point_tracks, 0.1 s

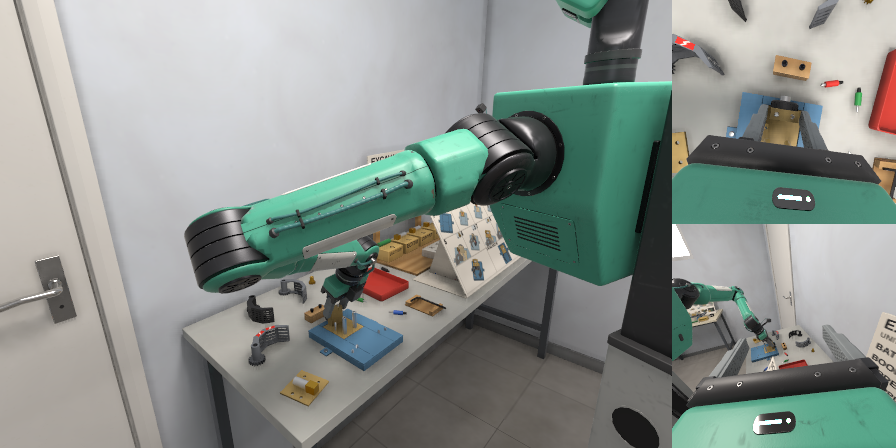R 375 -264 1166, -87 25 -43, -49 -29 82, 110. L -1 216 931, -25 77 58, 71 -26 65, 47. Base. Camera 546, -5 -95 -30
0: (477.5, 135.7, 1.217)
1: (467.2, 143.2, 1.112)
2: (436.8, 139.1, 1.219)
10: (347.0, 275.0, 0.861)
11: (343.6, 301.9, 0.953)
12: (325.0, 312.6, 0.909)
base: (0.000, 0.000, 0.000)

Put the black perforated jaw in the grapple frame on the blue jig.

0: (477.6, 135.7, 1.217)
1: (467.3, 143.2, 1.112)
2: (436.9, 139.1, 1.219)
10: (344.8, 265.8, 0.855)
11: (341.9, 293.8, 0.947)
12: (323.0, 304.1, 0.904)
